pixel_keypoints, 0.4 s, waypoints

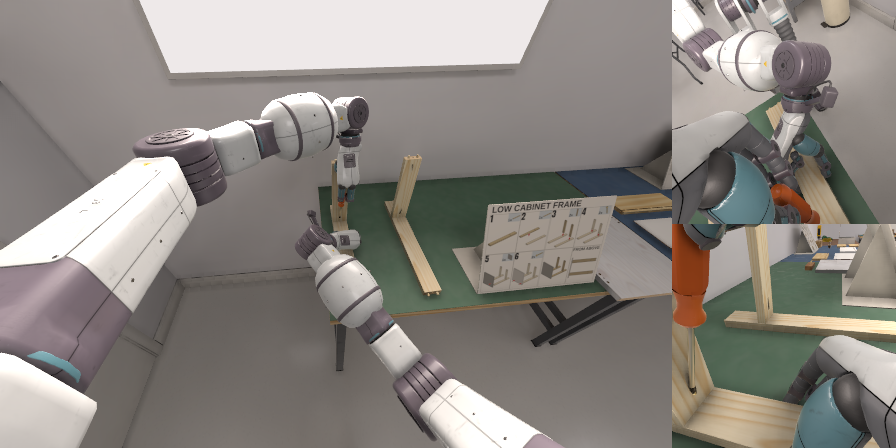R 30 70 931, -7 20 98, 99 -8 9, 34, tips 21 20 153, 21 94 155, 9 56 79. L 25 -109 821, -4 42 91, -14 -90 41, 12, tips 23 -42 153, 34 -78 155, 8 -70 153. Base. Head 2 46. Camera 1538, 0 -70 -72

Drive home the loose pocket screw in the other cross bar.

R510519500502526501511525499t502529494i504471494m500500500 L509421507508450503505456509t501473490i497520493m500509496 B500500500
